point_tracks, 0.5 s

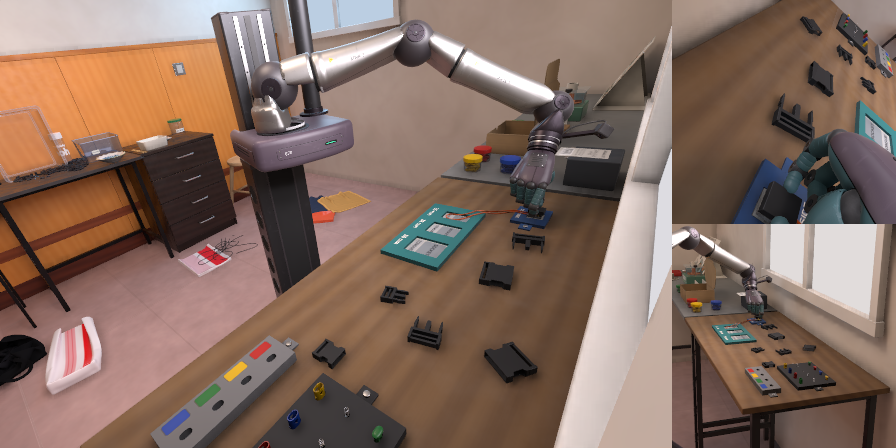R 453 -26 769, 12 88 46, -63 42 -65, 11, tips 18 28 106, 18 65 108, 6 45 63, -10 43 56, -22 42 51. Base. Camera 404, -13 -88 -46
0: (542.1, 161.0, 0.714)
1: (535.2, 209.1, 0.779)
2: (531.9, 214.6, 0.758)
3: (0.018, 0.028, 0.106)
4: (0.018, 0.065, 0.108)
5: (0.006, 0.045, 0.063)
6: (-0.010, 0.043, 0.056)
7: (-0.022, 0.042, 0.051)
base: (0.000, 0.000, 0.000)

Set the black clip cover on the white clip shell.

0: (541.5, 162.7, 0.716)
1: (534.1, 211.5, 0.777)
2: (531.8, 214.9, 0.764)
3: (0.018, 0.036, 0.103)
4: (0.020, 0.055, 0.104)
6: (-0.010, 0.044, 0.056)
7: (-0.022, 0.042, 0.050)
